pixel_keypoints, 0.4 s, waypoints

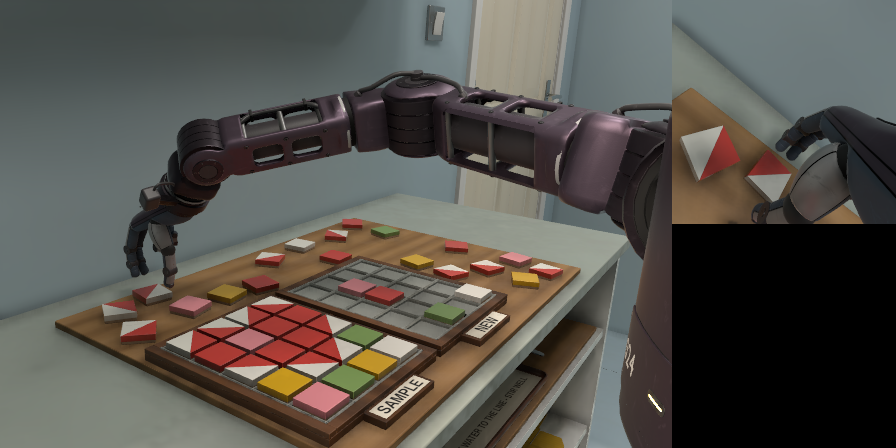R -247 67 852, -3 96 27, -78 -19 59, 50, tips 12 8 105, 20 70 106, 5 71 105, -8 34 56, -18 33 50. Base. Camera 360, 4 -96 -27

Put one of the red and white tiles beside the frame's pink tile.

R309446516327584512300562521t500499500i500500500r500500499l501500500 B500500500
